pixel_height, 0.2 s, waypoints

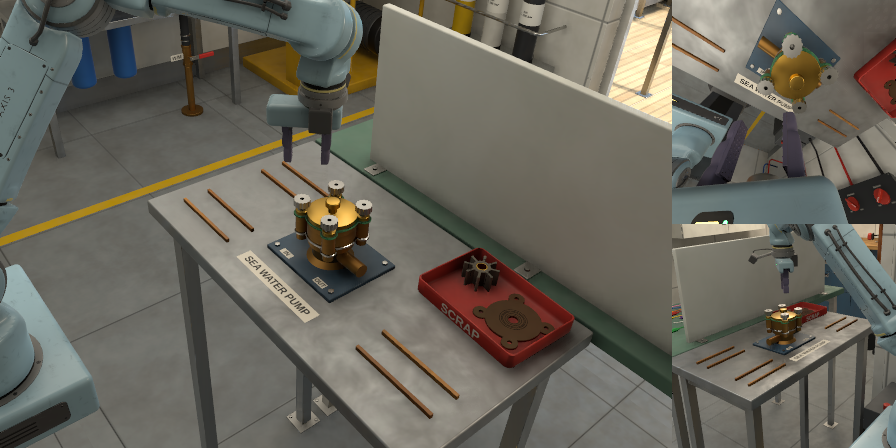R 0 516 852, 1 100 0, 100 -1 -7, 43. Base. Camera 717, 3 60 80, 100 -4 0

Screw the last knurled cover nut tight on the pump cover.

R290153229500439501505 B500500500
